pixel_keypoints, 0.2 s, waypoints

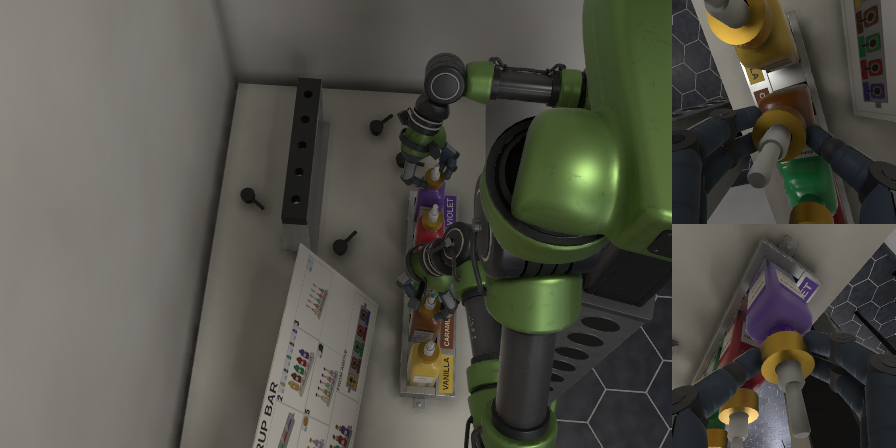R 191 -92 1530, 26 55 79, 82 -55 12, 30, tips 0 -24 144, 12 23 146, -12 24 147. L 170 147 1426, 8 60 79, -87 -35 35, 31, tips 0 23 145, 12 -25 146, -12 -24 146. Base. Camera 1548, -1 -41 -91

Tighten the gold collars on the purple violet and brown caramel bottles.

R591364502587431502603425498t500509497i500493498m500489497 L601563500586607500597629500t500491498i500509498m500509498
